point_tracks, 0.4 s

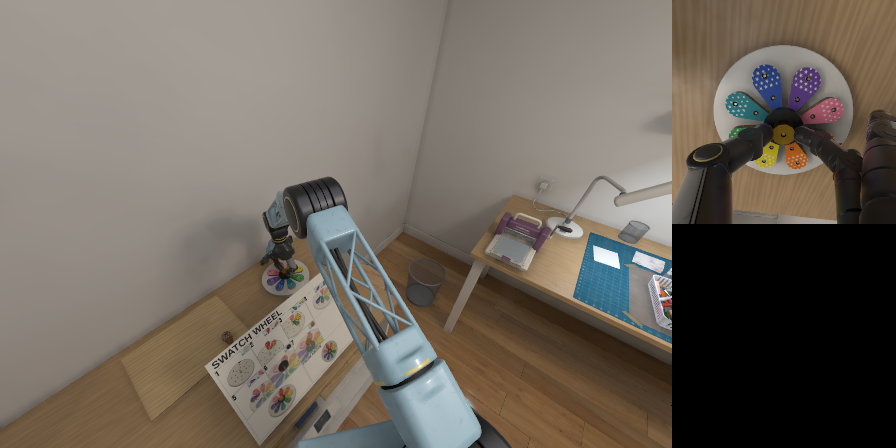R -226 200 1185, -1 78 62, -82 -36 45, 24, tips 0 -25 176, 30 108 170, 0 22 177, -30 95 176. Base. Camera 1756, 0 -78 -63
0: (280.2, 248.8, 1.110)
1: (287.2, 270.7, 1.175)
2: (279.9, 266.3, 1.194)
3: (0.000, -0.025, 0.176)
4: (0.030, 0.108, 0.170)
5: (0.000, 0.022, 0.177)
6: (-0.030, 0.095, 0.176)
base: (0.000, 0.000, 0.000)

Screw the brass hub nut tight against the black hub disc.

0: (280.4, 248.8, 1.110)
1: (283.7, 271.0, 1.174)
2: (283.7, 266.1, 1.196)
3: (0.000, -0.017, 0.173)
5: (0.000, 0.008, 0.173)
6: (-0.030, 0.095, 0.177)
